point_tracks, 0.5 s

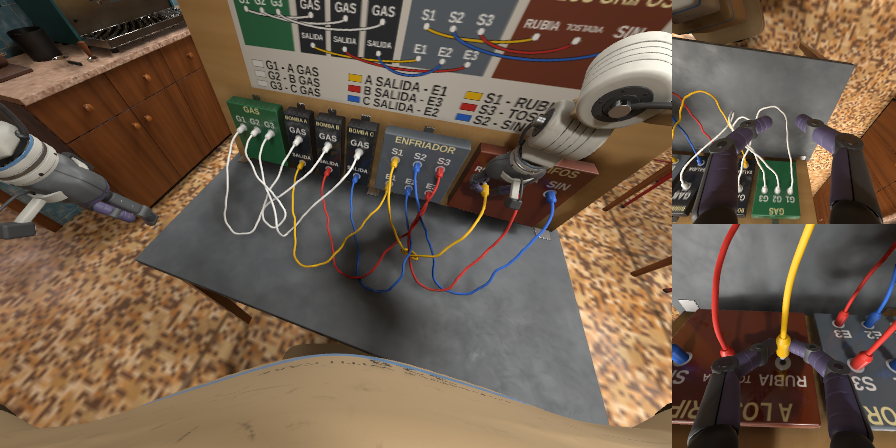R 366 -83 546, 15 21 97, -94 -27 21, 11, tips 0 -15 146, 0 12 146. L -362 -10 409, 4 40 91, -99 -14 10, 27, tips 0 22 146, 0 -22 146. Base. Head 0 54. Camera 567, 0 -58 -81
0: (516.1, 166.6, 0.430)
1: (492.0, 190.5, 0.543)
2: (478.4, 187.4, 0.549)
3: (0.000, -0.015, 0.146)
4: (0.000, 0.012, 0.146)
10: (59.8, 179.2, 0.299)
11: (124.9, 215.8, 0.411)
12: (147.8, 219.2, 0.406)
13: (0.000, 0.022, 0.146)
14: (0.000, -0.022, 0.146)
base: (0.000, 0.000, 0.000)
head: (-0.001, 0.944)

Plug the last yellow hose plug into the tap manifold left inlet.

0: (515.6, 162.8, 0.436)
1: (489.1, 186.1, 0.550)
2: (480.4, 184.1, 0.554)
3: (0.000, -0.001, 0.140)
4: (0.000, -0.005, 0.138)
10: (59.8, 179.2, 0.299)
11: (124.8, 215.8, 0.411)
12: (147.9, 219.2, 0.406)
head: (-0.002, 0.942)
